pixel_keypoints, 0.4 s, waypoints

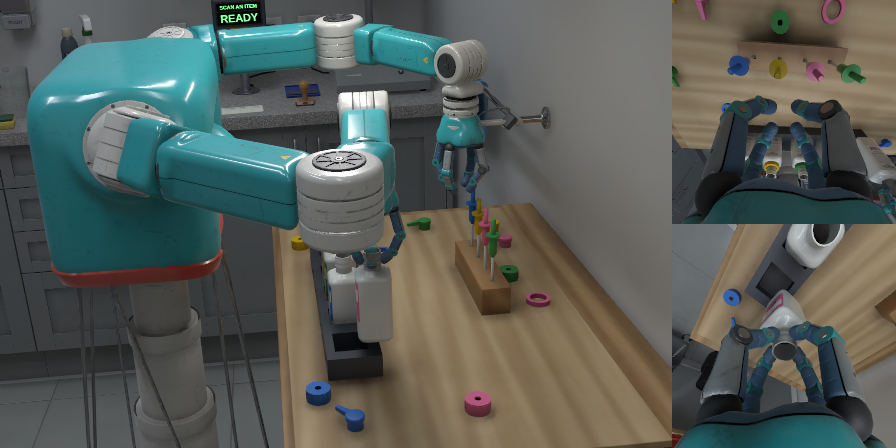R 52 48 1265, 6 92 38, 100 -5 -3, 20, tips 0 -15 122, 17 0 122, 0 18 122, -17 0 122. L 217 -71 1505, 4 93 37, 80 19 -56, 26, tips 0 20 123, 20 0 123, 0 -19 123, -19 0 123. Base. Camera 730, -5 -92 -38

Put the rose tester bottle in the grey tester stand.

R507434510503548509519546510t500515492i478501487m500478487r521501488 L642345511653446510627438512t500500500i500500500m500500500r500500500
